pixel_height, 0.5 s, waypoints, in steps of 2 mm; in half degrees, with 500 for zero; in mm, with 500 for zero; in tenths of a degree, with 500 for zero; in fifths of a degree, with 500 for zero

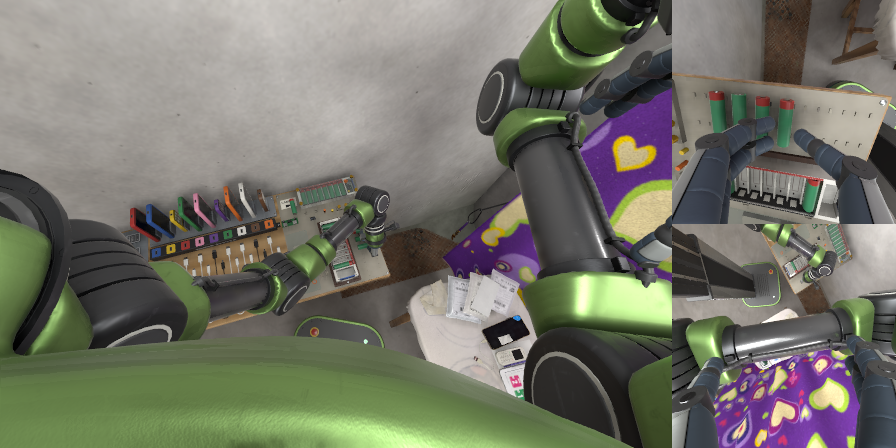R 243 192 138, 0 100 0, 17 0 99, 126, tips 0 -75 146, 12 74 147, -12 74 147. L 111 912 337, -4 99 13, 27 13 -95, 20, tips 0 19 145, 12 -18 147, -12 -18 146. Base. Head 10 66. Camera 1814, 0 91 41, 100 0 0

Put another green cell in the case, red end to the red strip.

R629164811500500500500 L367242445499500499499t500500500i500500500m500500500 B500500500 E500500
